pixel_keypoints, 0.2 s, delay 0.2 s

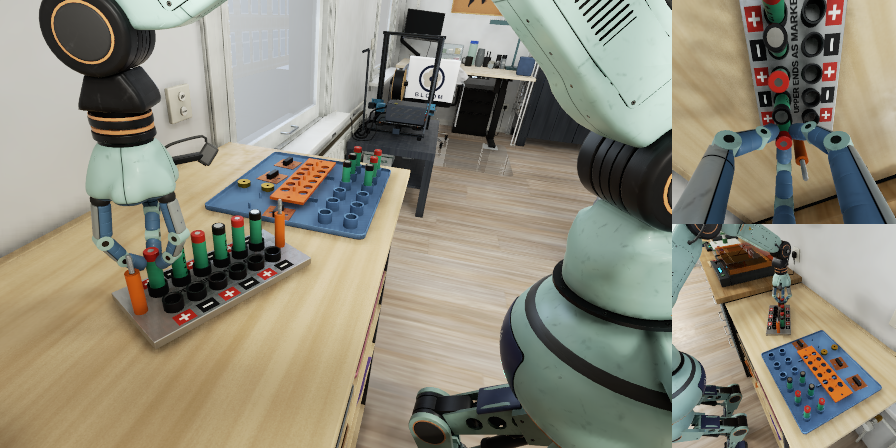R -231 39 474, -6 87 49, 24 49 -84, 13, tips 0 -15 146, 13 7 146, -12 7 146. Base. Camera 353, 6 -87 -49

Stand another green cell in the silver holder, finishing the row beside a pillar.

R297408498319529507312558489t500494500i505502500m495502500
